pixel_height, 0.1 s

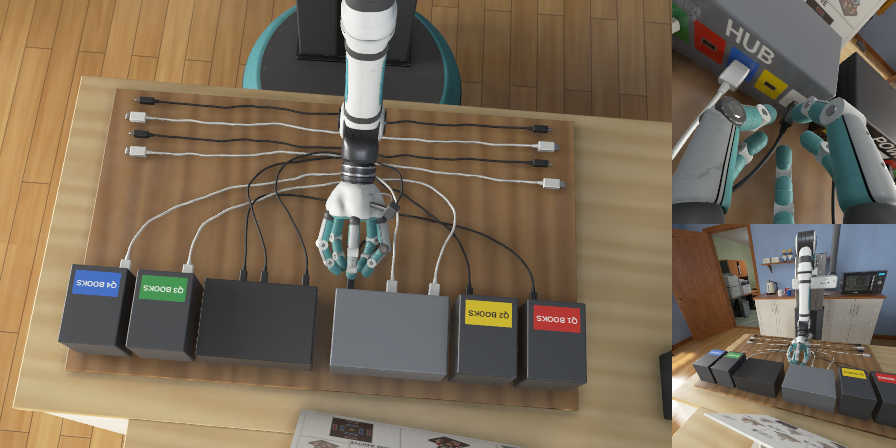R 31 1354 371, -6 50 -86, -94 27 22, 36, tips 0 -26 147, 25 -8 147, 15 21 147, -16 21 147, -25 -8 146. Base. Camera 1412, 0 95 31, 100 0 0

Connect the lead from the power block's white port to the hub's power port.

R351266058500500500490t500506500i496502500m498497500r503497500l503501500 B500500500
